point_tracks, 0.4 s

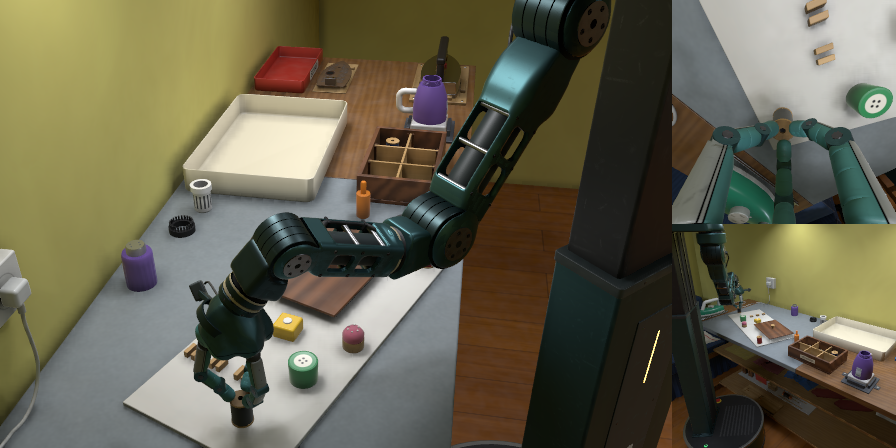R -130 229 1011, 1 85 53, 99 -9 13, 16, tips 0 -16 151, 14 8 152, -15 9 152. Base. Camera 1616, -1 -85 -53
0: (233.3, 321.9, 0.948)
1: (226.9, 391.3, 1.009)
2: (253.3, 388.2, 1.014)
3: (0.000, -0.016, 0.151)
4: (0.014, 0.008, 0.152)
5: (-0.015, 0.009, 0.152)
base: (0.000, 0.000, 0.000)

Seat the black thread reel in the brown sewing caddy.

0: (209.7, 265.8, 0.981)
1: (210.8, 335.0, 1.045)
2: (225.8, 334.6, 1.045)
3: (0.000, -0.009, 0.148)
4: (0.003, 0.001, 0.146)
5: (-0.004, 0.003, 0.146)
